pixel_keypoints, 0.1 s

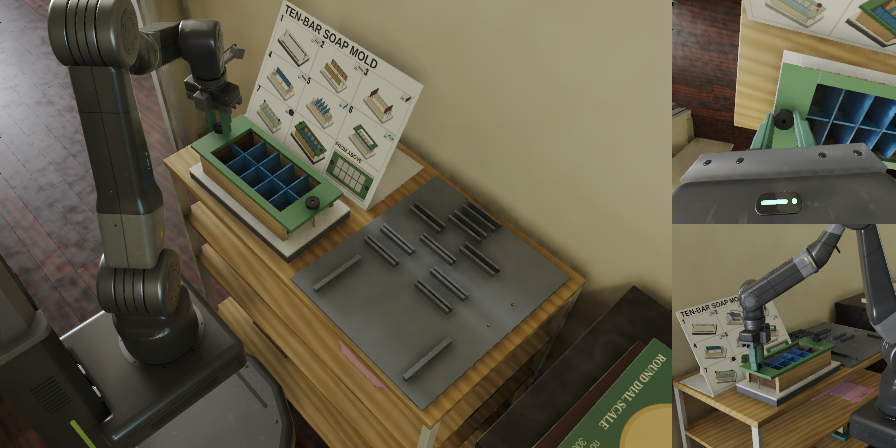R -255 -214 1444, 0 62 78, 87 38 -31, 28. Base. Camera 1824, 0 -63 -78

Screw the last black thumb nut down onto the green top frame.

R375289500382350498386357502 B500500500
